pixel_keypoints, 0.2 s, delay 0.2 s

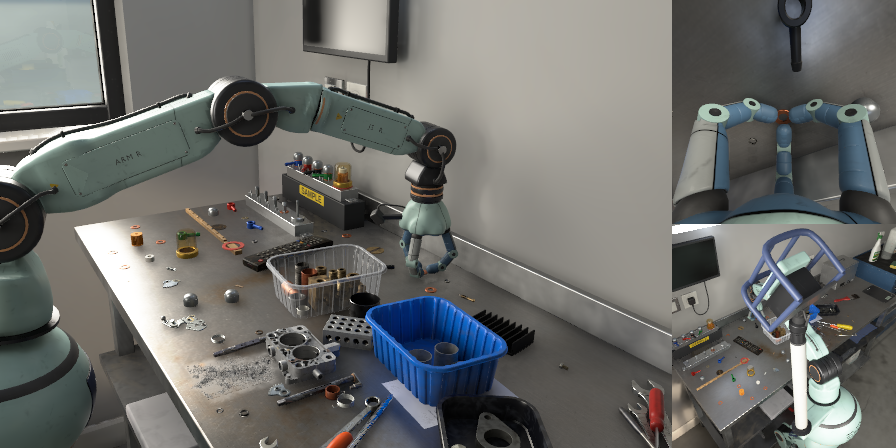R 166 94 1198, 0 94 34, 48 -30 82, 15, tips 0 -17 132, 13 7 132, -13 7 132. Base. Camera 488, 1 -94 -34

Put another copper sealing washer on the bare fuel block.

R588485500582574505587570495t500502499i495497497m505497497 B500500500
